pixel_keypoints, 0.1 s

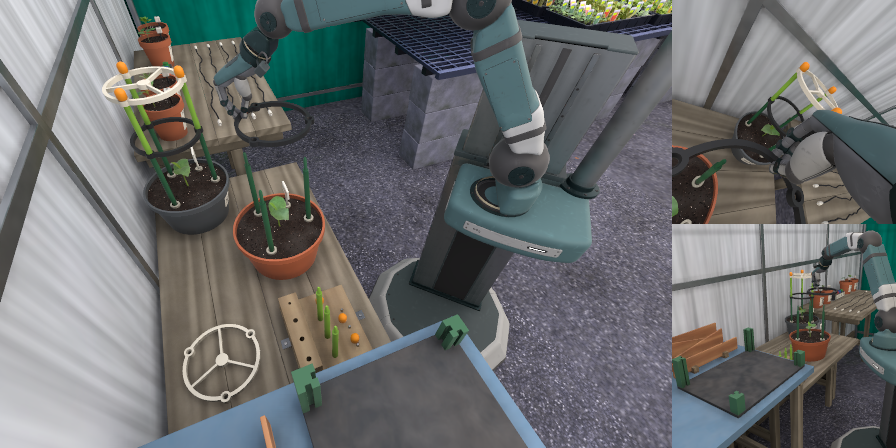R -229 -264 784, 0 64 77, -98 -15 12, 1, tips 15 37 124, 23 53 125, 6 52 125. Base. Camera 813, 1 -67 -74

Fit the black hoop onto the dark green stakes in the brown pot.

R381268439398349447393348445t506544473i495480489m498478486 B500500500
